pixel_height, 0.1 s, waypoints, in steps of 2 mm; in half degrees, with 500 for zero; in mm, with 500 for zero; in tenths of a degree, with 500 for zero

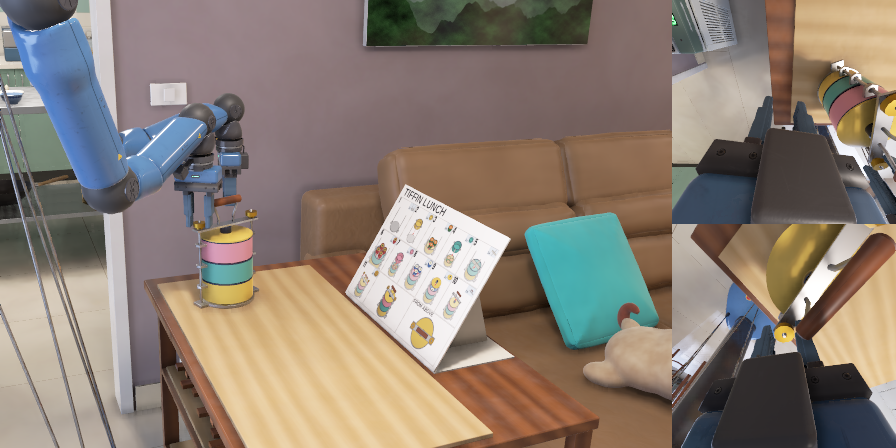R -286 526 1622, 0 100 0, 100 0 -7, 32. L -248 535 1840, -1 100 0, 22 0 -97, 32. Base. Camera 1539, 1 31 95, 100 -3 0

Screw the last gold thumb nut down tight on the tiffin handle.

R198220507500563500487 L228197502500498499500 B500500500
